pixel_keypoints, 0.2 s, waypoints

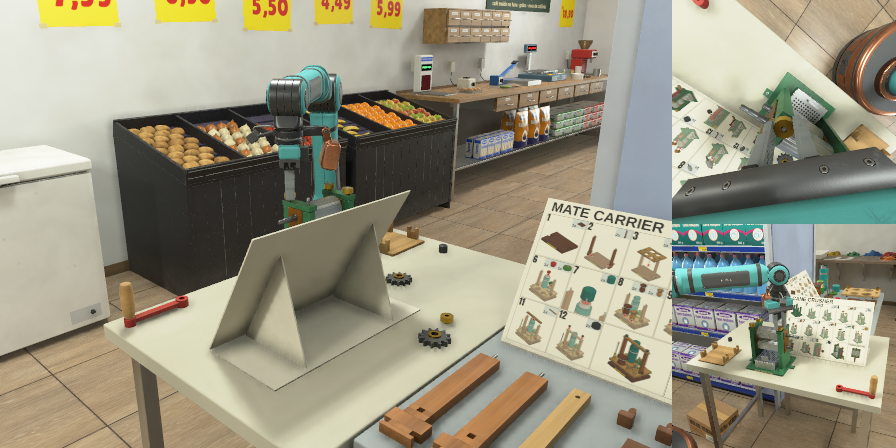R -110 -74 1384, 0 95 31, -10 -31 94, 25. Base. Camera 1401, 0 -95 -31

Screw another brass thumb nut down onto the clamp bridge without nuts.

R452378500452454509454451492 B500500500
